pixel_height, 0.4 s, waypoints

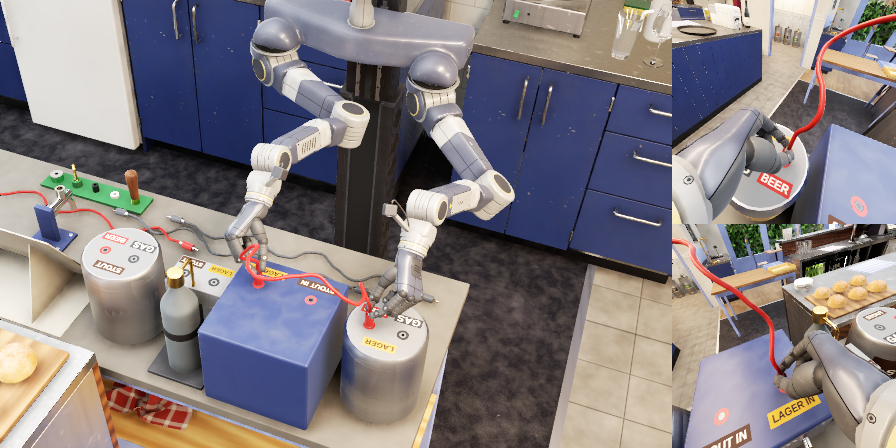R -124 1219 1207, 34 72 -61, -87 0 -49, 0, tips 15 36 124, 16 55 126, 6 44 68, -9 40 60, -21 40 54. L 116 1227 1103, -66 72 -24, -34 0 94, 0, tips 15 -37 125, 16 -57 125, 6 -44 69, -10 -40 61, -21 -40 55. Base. Camera 1488, 2 67 74, 100 -3 0

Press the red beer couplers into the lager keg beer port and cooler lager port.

R257278233500500500500t502522491i504477489m500500496r500501497l500501497 L371320225500500500500t501485495i502514495m500500495r500499496l500500497 B500500500
